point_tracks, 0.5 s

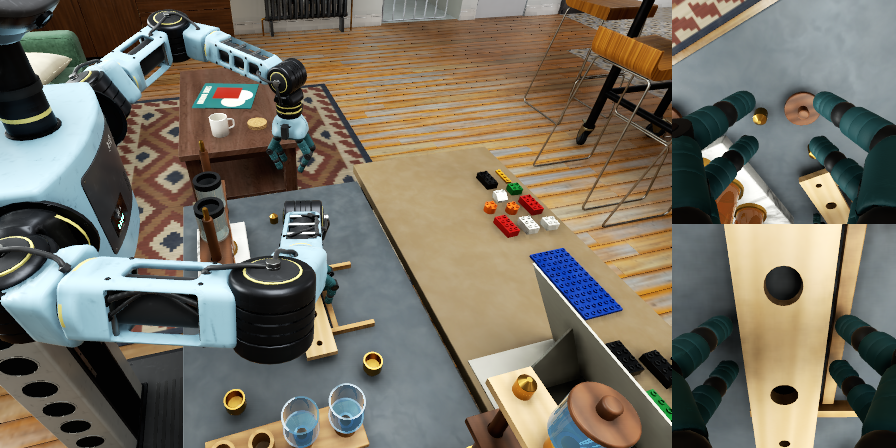R -63 155 877, -2 75 67, 96 -16 21, 69, tips 19 -42 131, 19 43 131, -19 43 131, -19 -43 131. L -112 -159 1047, -2 75 66, 98 16 -15, 38, tips 18 27 131, 19 -27 131, -19 -27 131, -19 28 131. Base. Camera 731, 2 -75 -67
0: (304.2, 256.6, 0.798)
1: (285.5, 299.5, 0.868)
2: (325.8, 291.1, 0.887)
3: (0.019, -0.042, 0.131)
4: (0.019, 0.043, 0.131)
5: (-0.019, 0.043, 0.131)
6: (-0.019, -0.043, 0.131)
10: (288.7, 118.1, 0.967)
11: (302.2, 162.6, 1.043)
12: (280.4, 159.6, 1.051)
13: (0.018, 0.027, 0.131)
14: (0.019, -0.027, 0.131)
15: (-0.019, -0.027, 0.131)
16: (-0.019, 0.028, 0.131)
base: (0.000, 0.000, 0.000)

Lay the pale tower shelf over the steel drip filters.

0: (304.1, 258.2, 0.800)
1: (288.3, 300.2, 0.872)
2: (322.9, 293.0, 0.888)
3: (0.019, -0.036, 0.131)
4: (0.019, 0.036, 0.131)
5: (-0.019, 0.037, 0.131)
6: (-0.019, -0.038, 0.131)
10: (288.7, 118.1, 0.968)
11: (302.2, 162.6, 1.043)
12: (280.2, 159.5, 1.051)
13: (0.018, 0.028, 0.131)
15: (-0.019, -0.028, 0.131)
